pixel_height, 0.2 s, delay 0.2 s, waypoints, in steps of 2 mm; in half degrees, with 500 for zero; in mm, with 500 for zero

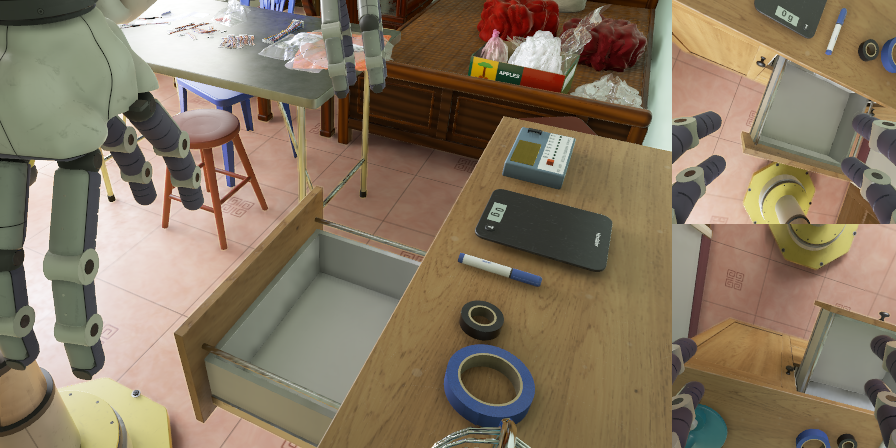R -211 349 398, 0 100 0, 16 0 99, 202, tips 30 -117 235, 29 116 235, -29 116 235, -29 -116 235. L 49 364 900, 17 94 -30, -11 -29 -95, 155, tips 30 94 235, 29 -87 235, -29 -87 235, -29 87 235. Camera 1403, 1 61 79, 100 -1 0

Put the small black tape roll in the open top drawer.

R118255527500500500500 L361078516495498499484t500492500i500511500m500511500r500489500
